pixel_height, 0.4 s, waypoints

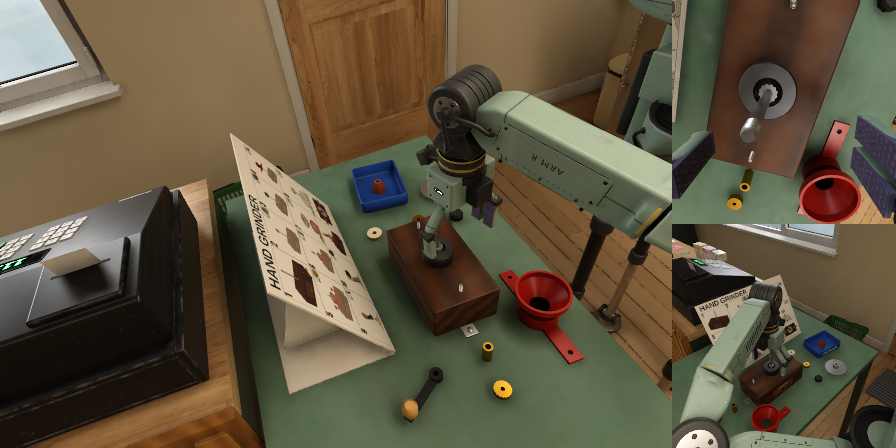R 112 527 485, -1 100 0, 84 1 55, 106. Base. Camera 672, -12 69 72, 98 17 0

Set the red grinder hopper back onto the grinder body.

R506249141500420499500
